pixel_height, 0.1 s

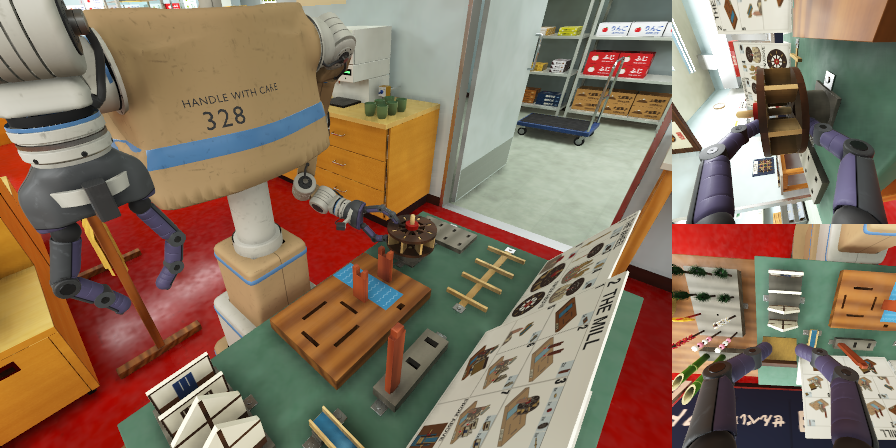R -213 235 250, 0 100 0, 70 0 72, 26, tips 0 -22 146, 0 21 146. L 134 522 755, 83 14 -54, -12 99 7, 46, tips 0 31 146, 0 -32 146. Base. Camera 597, -2 55 84, 100 4 0

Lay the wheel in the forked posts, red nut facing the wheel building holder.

R141287362t500500500i500500500 L391229075500500500485t500484496i500524493 B500500500
